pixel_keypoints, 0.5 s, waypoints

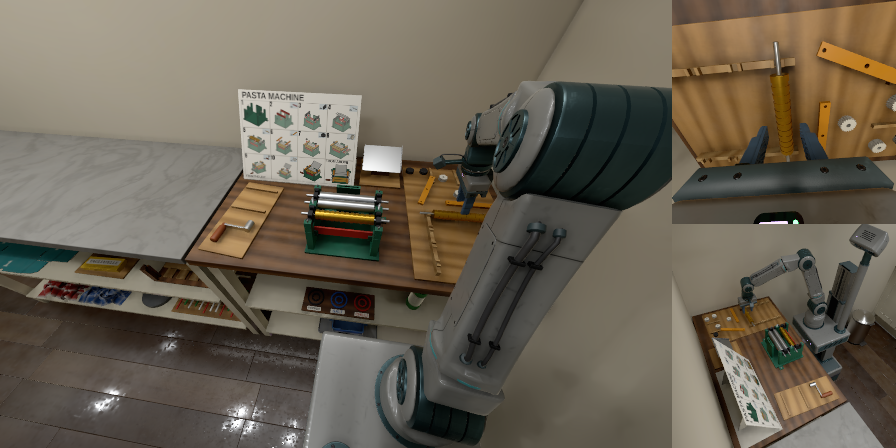R 372 -58 655, 17 66 73, 13 -75 65, 44. Base. Camera 538, 0 -66 -75

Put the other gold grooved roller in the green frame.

R631439557 B500500500
